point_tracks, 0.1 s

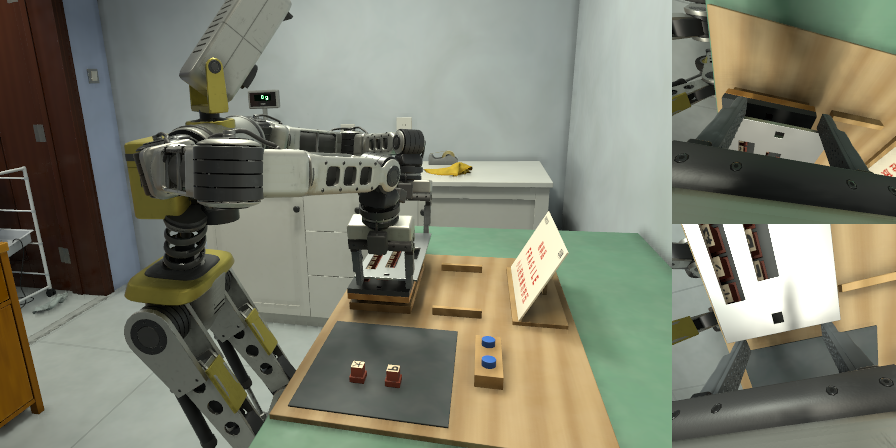R 88 101 933, 10 89 45, 96 3 -27, 80. L 169 16 1212, -1 100 9, 96 3 -27, 80. Base. Camera 448, -5 -96 -28
0: (379.4, 219.6, 0.879)
1: (356.6, 276.4, 0.946)
2: (410.6, 279.6, 0.919)
10: (406.8, 179.4, 1.201)
11: (427.0, 230.7, 1.198)
12: (385.0, 229.2, 1.225)
base: (0.000, 0.000, 0.000)

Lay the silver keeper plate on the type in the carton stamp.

0: (372.0, 218.5, 0.885)
1: (349.8, 274.5, 0.953)
2: (403.3, 277.7, 0.927)
10: (400.7, 179.4, 1.203)
11: (420.5, 230.8, 1.198)
12: (378.7, 229.1, 1.226)
